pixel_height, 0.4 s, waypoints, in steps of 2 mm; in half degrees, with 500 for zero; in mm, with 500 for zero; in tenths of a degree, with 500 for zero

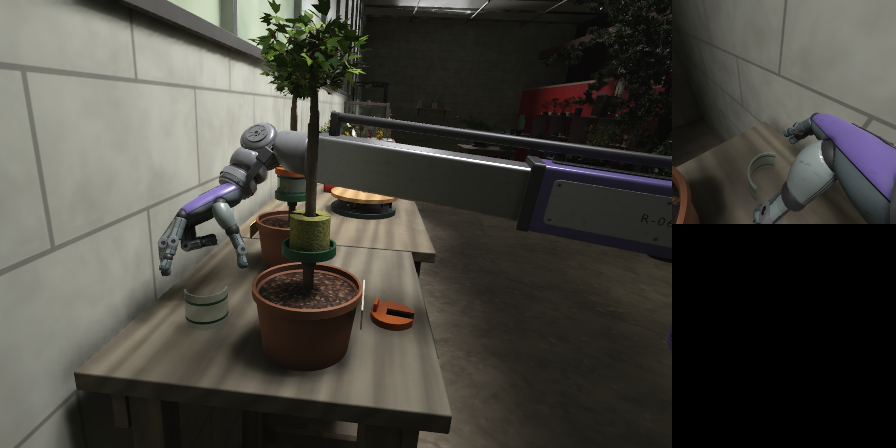R -191 242 557, 17 87 -47, -94 0 -34, 93, tips 15 -9 122, 24 103 119, 6 102 124, -9 32 79, -18 32 70. Base. Camera 1180, 2 29 96, 100 -5 0

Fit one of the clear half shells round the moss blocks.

R203273461500500500497t500504500i500496501m500498499r500500500l500500500 B500500500
